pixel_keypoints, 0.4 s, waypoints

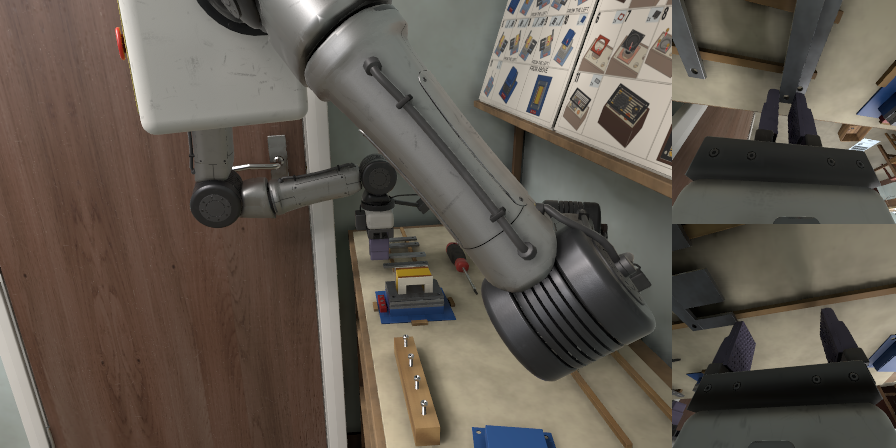R 330 166 769, 5 94 34, 2 34 -94, 77. L 93 60 1107, 5 94 35, 3 35 -94, 15. Base. Camera 489, -5 -94 -34

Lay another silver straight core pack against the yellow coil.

R725555500705639500732692500 L539462411541551419540545408 B500500500
